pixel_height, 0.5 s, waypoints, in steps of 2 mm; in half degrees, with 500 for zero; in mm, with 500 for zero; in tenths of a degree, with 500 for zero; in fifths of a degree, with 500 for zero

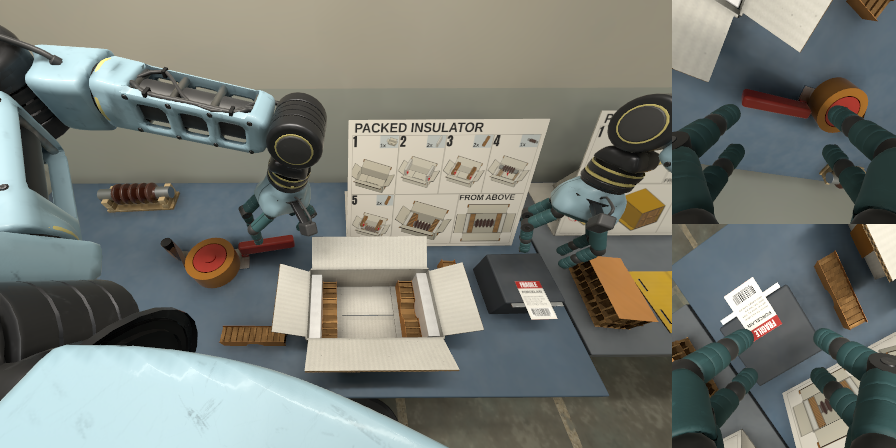R 371 404 239, -10 97 -22, -86 3 51, 46, tips 19 -31 131, 19 31 131, -19 31 131, -19 -31 131. L -112 404 290, -30 95 6, -82 -23 -52, 67, tips 18 42 131, 19 -42 131, -19 -42 131, -19 42 131. Base. Head 23 54. Camera 1403, 0 81 58, 100 0 0

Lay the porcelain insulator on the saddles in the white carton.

R544246500t500500500i500500500m500500500r500500500 L192186499520445479501t500500500i500499500m500500500r500500500 B500500500
